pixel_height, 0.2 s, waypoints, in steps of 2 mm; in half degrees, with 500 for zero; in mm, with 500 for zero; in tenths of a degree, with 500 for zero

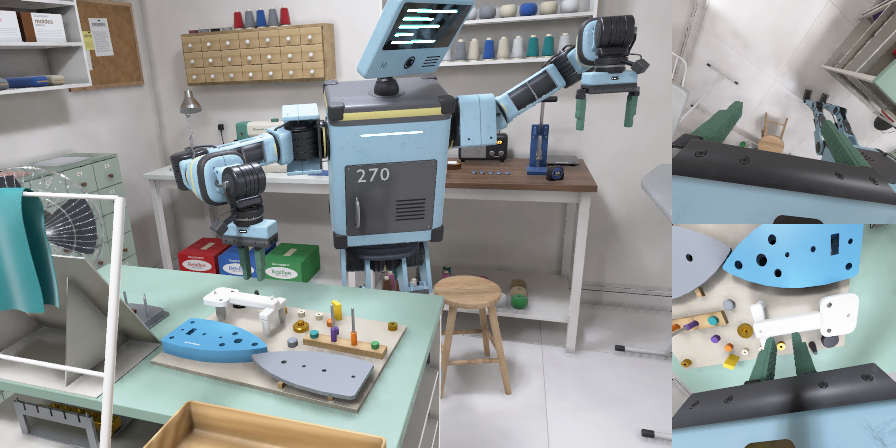R -202 441 1031, 0 100 0, -94 0 35, 23. L 639 189 1254, 0 100 0, -100 0 -7, 110. Base. Camera 1460, -2 31 95, 100 5 0

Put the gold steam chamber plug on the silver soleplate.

R281281502499500500500 L603123635500500500500
